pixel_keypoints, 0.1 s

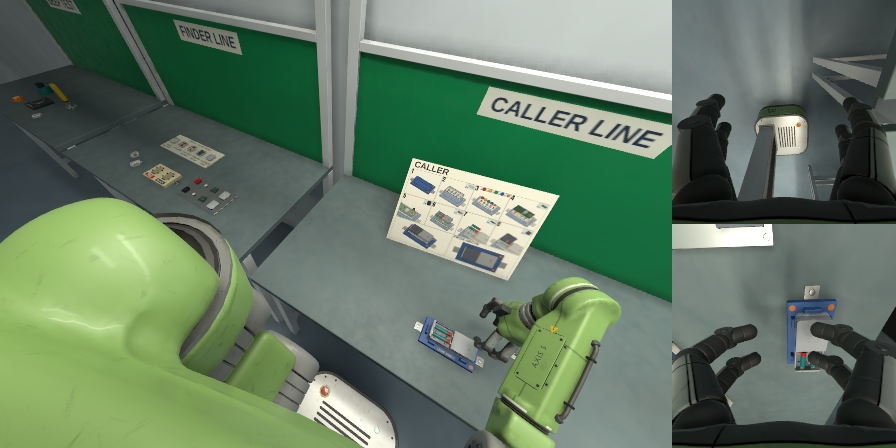R 389 280 625, -13 55 82, -53 66 -53, 54, tips 18 -35 135, 18 36 136, -18 35 136, -18 -36 136. L -493 203 673, 0 63 78, 61 -62 50, 126, tips 18 74 147, 18 -74 147, -18 -74 147, -18 74 147. Base. Camera 749, 0 -62 -78

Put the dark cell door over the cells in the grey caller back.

R705650494671645496666688490t500499501i500500500m500500500r500500500 L296578500348578500298638500
